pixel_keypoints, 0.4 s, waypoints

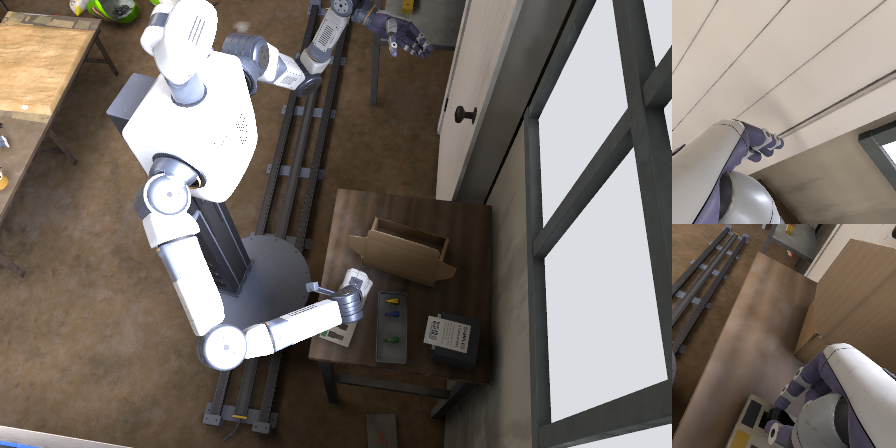R 34 191 1481, -9 42 90, 37 -83 42, 4, tips 15 34 124, 16 59 125, 7 45 63, -10 43 56, -22 42 51. L 198 -456 1351, 39 89 -25, -85 24 -46, 96, tips 15 12 123, 21 -106 124, 4 -106 125, -13 -107 122, -28 -104 102. Base. Camera 1435, -3 -47 -88

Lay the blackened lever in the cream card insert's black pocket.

R516579502509601503511595500t501511497i502489496m500500500r500500500l500500500 L555188500 B500500500
